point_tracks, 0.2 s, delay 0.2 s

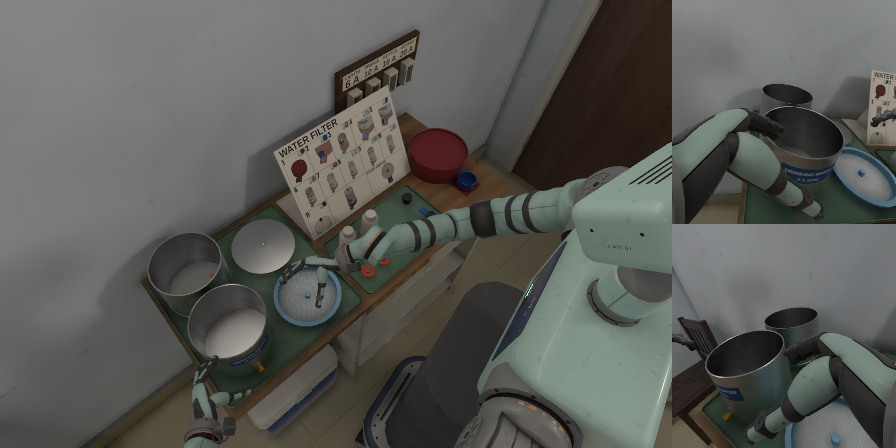R -80 154 946, -47 87 11, -82 -48 32, 81, tips 12 -11 103, 18 89 104, 3 90 105. L -213 307 843, 49 -23 84, 80 50 -33, 81, tips 13 10 103, 18 -89 104, 3 -90 105. Base. Camera 1870, 0 -55 -83
0: (324.7, 244.9, 0.933)
1: (317.7, 302.7, 0.930)
2: (282.7, 279.1, 0.962)
3: (0.012, -0.011, 0.103)
4: (0.018, 0.089, 0.104)
5: (0.003, 0.090, 0.105)
10: (182.8, 410.8, 0.741)
11: (248.1, 390.3, 0.826)
12: (212.3, 359.7, 0.859)
13: (0.013, 0.010, 0.103)
14: (0.018, -0.089, 0.104)
15: (0.003, -0.090, 0.105)
base: (0.000, 0.000, 0.000)

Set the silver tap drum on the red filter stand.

0: (324.2, 244.9, 0.934)
1: (317.2, 302.6, 0.931)
2: (282.2, 279.0, 0.963)
3: (0.012, -0.011, 0.104)
5: (0.003, 0.090, 0.106)
10: (182.2, 410.7, 0.742)
11: (247.6, 390.3, 0.827)
12: (211.8, 359.7, 0.860)
15: (0.003, -0.089, 0.105)
base: (0.045, 0.095, -0.162)
